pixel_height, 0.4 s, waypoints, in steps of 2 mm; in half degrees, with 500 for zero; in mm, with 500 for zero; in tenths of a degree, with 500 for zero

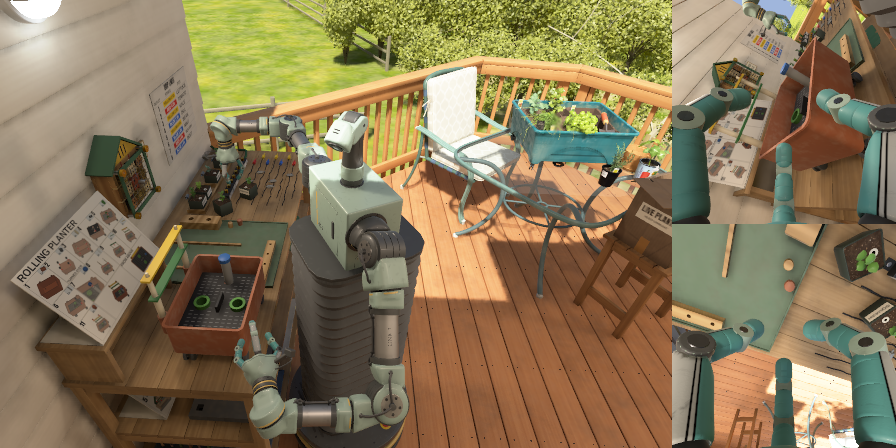R -454 921 1518, 1 100 -2, 19 2 98, 42, tips 0 -30 147, 25 15 147, -25 14 147. L -218 922 685, -31 0 95, 82 50 27, 67, tips 0 42 146, 36 -21 147, -36 -21 146. Base. Camera 1999, 0 61 79, 100 -1 0

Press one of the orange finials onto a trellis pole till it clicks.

R236207453502485501501t500500500i500500500m500500500 L253334538500500500501i500500500m500500500 B500500500
